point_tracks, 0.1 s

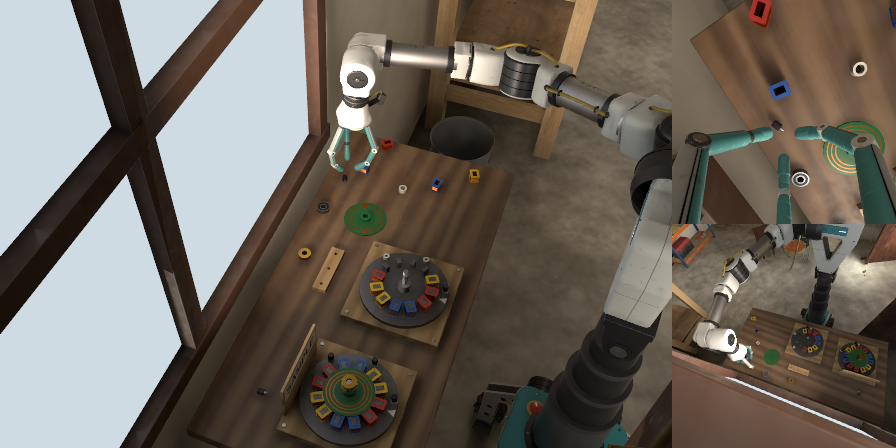R 32 -149 1828, -6 64 77, 16 77 -62, 32, tips 0 -22 199, 19 11 199, -20 11 199. Base. Camera 1386, 0 -64 -77
0: (351.8, 126.5, 1.736)
1: (346.1, 155.0, 1.844)
2: (349.7, 170.0, 1.812)
3: (0.000, -0.022, 0.199)
4: (0.019, 0.011, 0.199)
5: (-0.020, 0.011, 0.199)
base: (0.000, 0.000, 0.000)

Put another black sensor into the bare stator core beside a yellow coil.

0: (347.3, 130.7, 1.766)
1: (344.4, 158.0, 1.875)
2: (343.1, 172.8, 1.843)
4: (0.018, 0.011, 0.199)
